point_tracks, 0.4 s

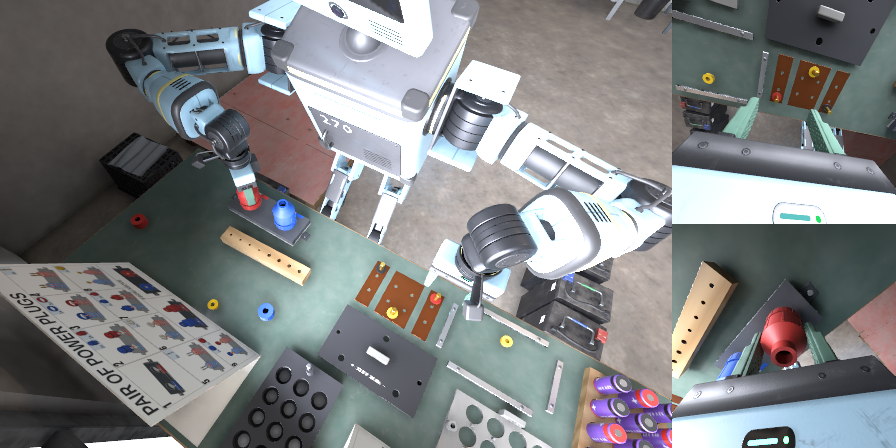R -237 -86 851, -3 53 85, -42 -78 47, 55. L 217 127 614, -4 52 85, -86 -45 24, 68. Base. Camera 754, 3 -53 -85
0: (236.3, 159.3, 0.750)
1: (250.7, 201.2, 0.834)
2: (242.5, 180.7, 0.869)
10: (473.1, 262.9, 0.511)
11: (426.6, 277.7, 0.624)
12: (469.7, 300.4, 0.603)
base: (0.000, 0.000, 0.000)

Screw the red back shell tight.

0: (236.3, 159.5, 0.749)
1: (251.4, 203.0, 0.830)
2: (241.9, 179.5, 0.871)
10: (473.3, 263.1, 0.511)
11: (426.7, 277.8, 0.624)
12: (469.8, 300.5, 0.603)
